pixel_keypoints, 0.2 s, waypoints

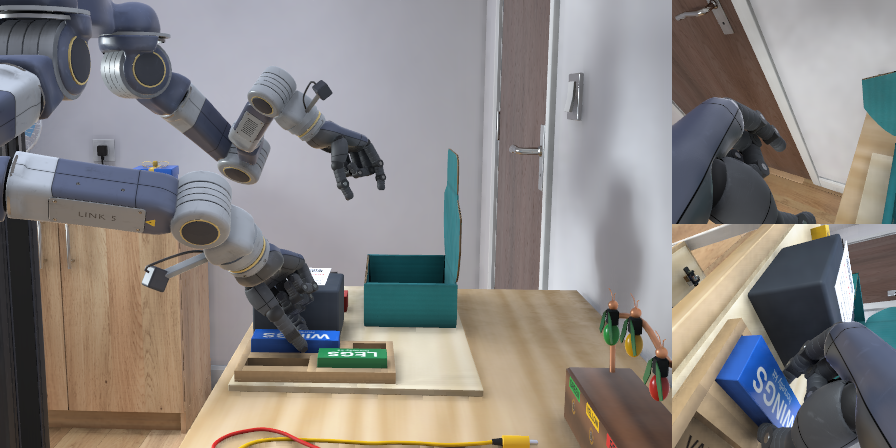R -46 144 1038, 55 83 12, 4 -17 98, 23, tips 15 20 124, 15 72 126, 6 45 63, -10 43 56, -22 42 51. L 51 -66 1441, 32 95 -3, -77 24 -59, 40, tips 15 -9 125, 15 -84 125, 6 -44 75, -10 -40 66, -22 -39 60. Base. Camera 347, 0 -99 -16

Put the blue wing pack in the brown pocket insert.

R411556501463673508464663494t500509498i501492498m500500500r500500500l500500500 L506351500516449501538439499t500500499i500500500m500500500l500500500 B500500500
